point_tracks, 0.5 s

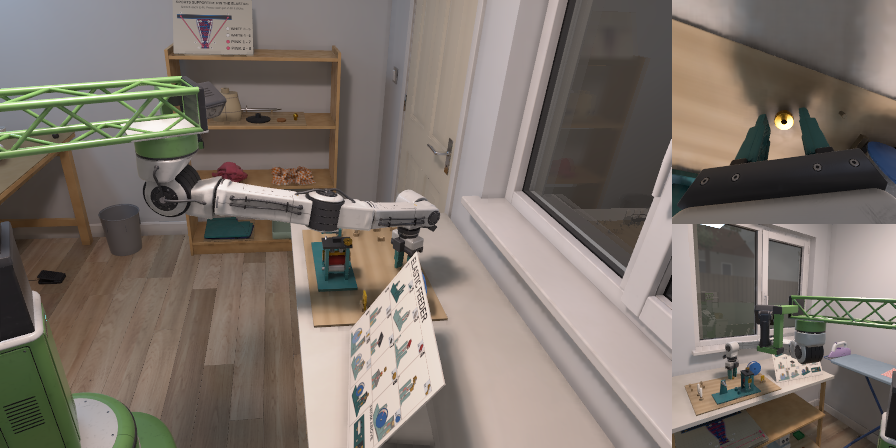R 219 139 1508, -3 88 47, 59 39 -71, 42. Base. Camera 1659, 3 -88 -47
0: (407.0, 233.8, 1.452)
1: (396.7, 262.0, 1.530)
2: (410.0, 270.9, 1.487)
base: (0.000, 0.000, 0.000)

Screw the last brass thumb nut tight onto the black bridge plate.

0: (406.7, 235.1, 1.454)
1: (399.2, 265.0, 1.524)
2: (407.1, 270.3, 1.498)
